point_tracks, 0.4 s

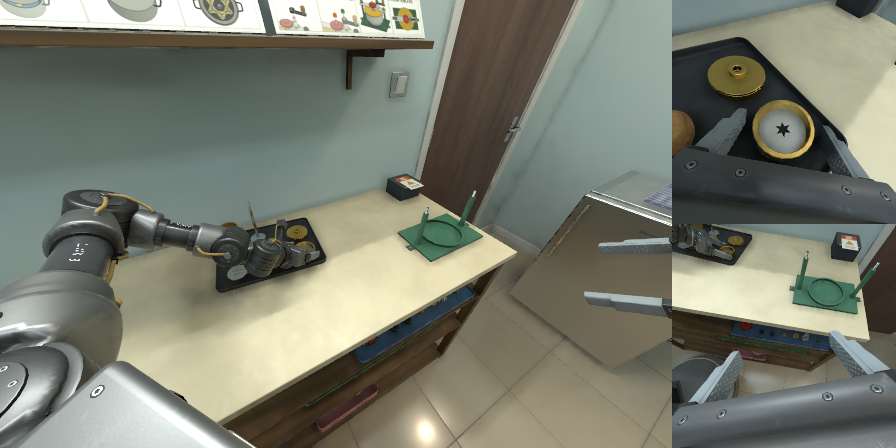R 449 80 374, -42 15 90, 68 -61 41, 110. L -110 87 761, 36 1 93, 90 27 -35, 92. Base. Camera 554, 0 -79 -61
0: (753.8, 275.9, 0.267)
1: (595.7, 300.3, 0.348)
2: (610.1, 245.8, 0.401)
10: (281.9, 252.5, 0.649)
11: (316.9, 253.7, 0.741)
12: (288.9, 243.6, 0.780)
base: (0.000, 0.000, 0.000)

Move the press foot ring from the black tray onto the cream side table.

0: (754.0, 275.9, 0.267)
1: (595.8, 300.3, 0.347)
2: (610.2, 245.8, 0.401)
10: (281.9, 252.5, 0.648)
11: (313.0, 252.4, 0.746)
12: (292.5, 244.9, 0.774)
